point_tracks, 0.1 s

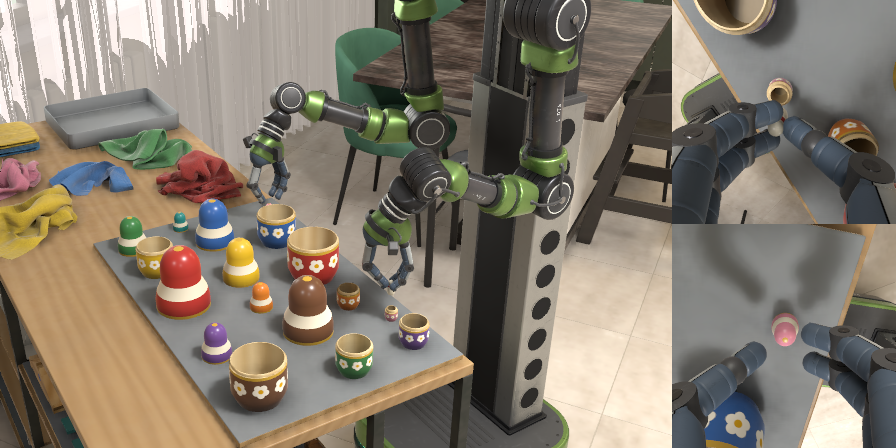R -162 -71 2069, 0 88 47, 69 -34 64, 25, tips 0 -21 146, 12 21 147, -12 21 147. L 101 109 1666, 5 88 48, -100 4 2, 0, tips 0 8 146, 12 -9 147, -12 -10 147. Base. Camera 977, 0 -88 -47
0: (265.7, 147.3, 2.013)
1: (260.6, 196.5, 2.055)
2: (274.4, 190.6, 2.084)
3: (0.000, -0.021, 0.146)
4: (0.012, 0.021, 0.147)
5: (-0.012, 0.021, 0.147)
10: (386.2, 225.0, 1.609)
11: (382.1, 279.7, 1.666)
12: (392.5, 279.3, 1.666)
13: (0.000, 0.008, 0.146)
14: (0.012, -0.009, 0.147)
15: (-0.012, -0.010, 0.147)
base: (0.000, 0.000, 0.000)

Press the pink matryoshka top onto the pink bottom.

0: (265.7, 147.2, 2.013)
1: (260.6, 196.5, 2.055)
2: (274.4, 190.6, 2.084)
3: (0.000, -0.021, 0.145)
4: (0.012, 0.021, 0.146)
5: (-0.012, 0.021, 0.146)
10: (387.8, 236.1, 1.615)
11: (383.9, 290.5, 1.672)
12: (394.2, 290.0, 1.672)
13: (0.000, 0.005, 0.145)
14: (0.012, -0.008, 0.146)
15: (-0.012, -0.008, 0.146)
